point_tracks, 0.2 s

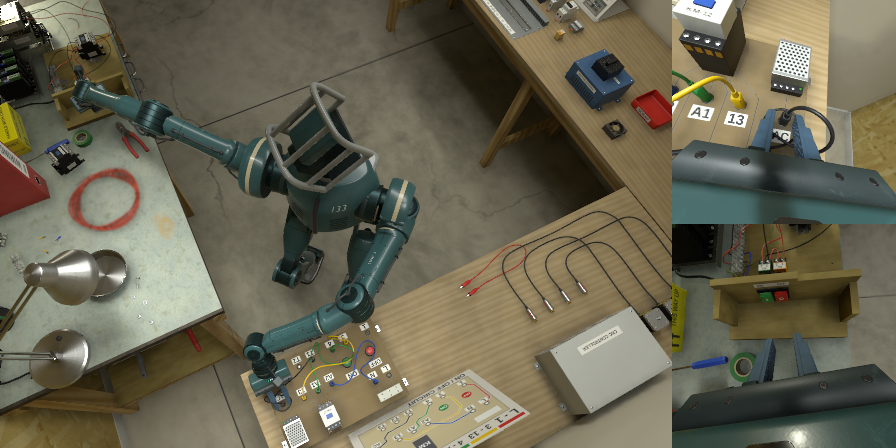R -822 -413 1628, -34 -9 94, 81 -54 24, 26. L -157 515 1385, 30 87 40, -90 39 -18, 25. Base. Camera 1532, 1 -40 -92
0: (88.6, 96.2, 1.516)
1: (87.3, 104.9, 1.623)
2: (99.8, 98.4, 1.634)
10: (266.3, 370.0, 1.337)
11: (273.7, 404.5, 1.381)
12: (288.1, 397.3, 1.389)
base: (0.000, 0.000, 0.000)

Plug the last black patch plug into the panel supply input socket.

0: (88.6, 96.3, 1.516)
1: (87.3, 105.0, 1.623)
2: (99.8, 98.5, 1.634)
10: (266.2, 369.7, 1.336)
11: (273.6, 404.1, 1.380)
12: (288.2, 396.8, 1.389)
